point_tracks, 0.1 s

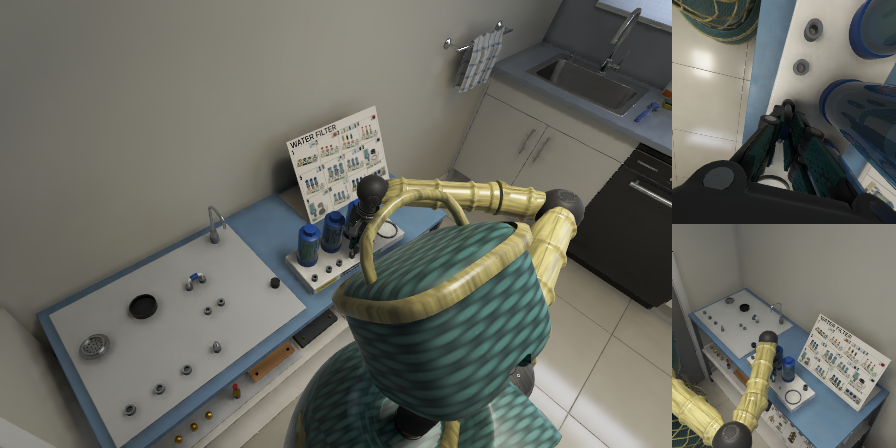R 72 64 1184, -12 67 74, -64 -62 46, 11. Camera 986, 11 -67 -73
0: (364.4, 217.5, 1.095)
1: (361.1, 246.5, 1.176)
2: (354.5, 240.1, 1.191)

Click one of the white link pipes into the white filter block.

0: (364.6, 217.7, 1.095)
1: (363.1, 248.5, 1.172)
2: (352.9, 238.6, 1.195)
